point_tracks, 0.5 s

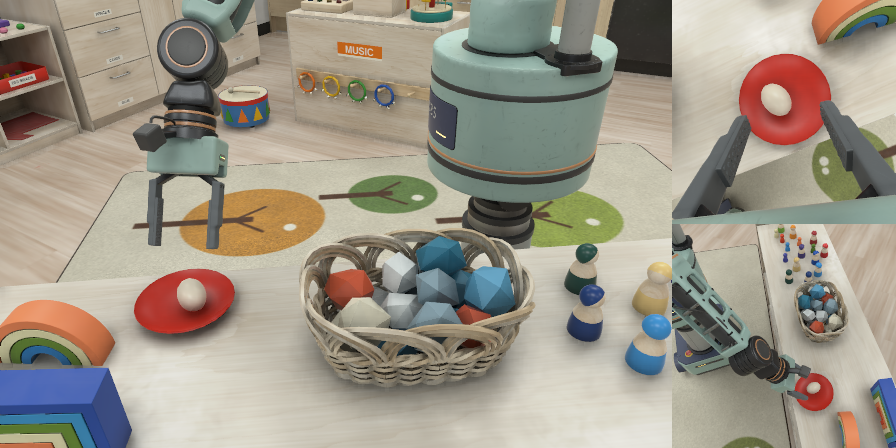R -189 22 676, -5 100 -2, -99 -5 15, 65. Camera 450, -4 -84 -53
0: (188.2, 144.4, 0.679)
1: (215.0, 242.6, 0.669)
2: (150.6, 238.9, 0.682)

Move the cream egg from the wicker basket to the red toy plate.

0: (186.1, 79.4, 0.664)
1: (214.0, 178.8, 0.655)
2: (147.8, 176.4, 0.668)
